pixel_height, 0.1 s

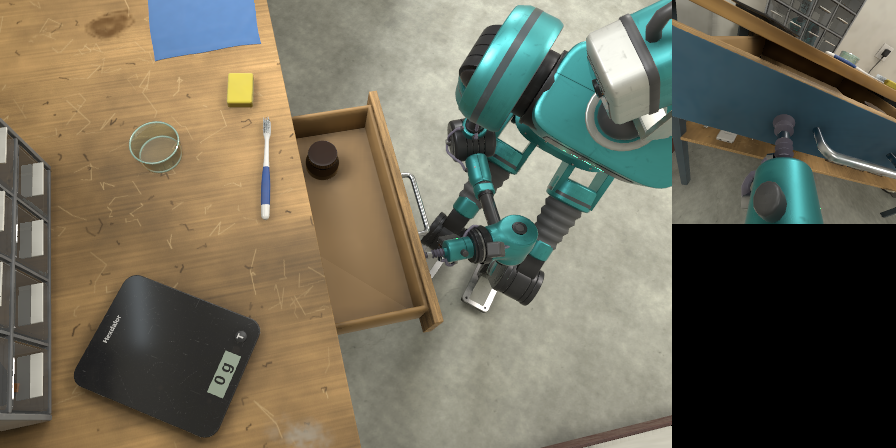R 181 824 270, -98 0 -21, -17 -60 78, 0. Camera 846, 4 93 37, 100 -4 0

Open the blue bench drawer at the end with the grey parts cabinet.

R419256022500500500500
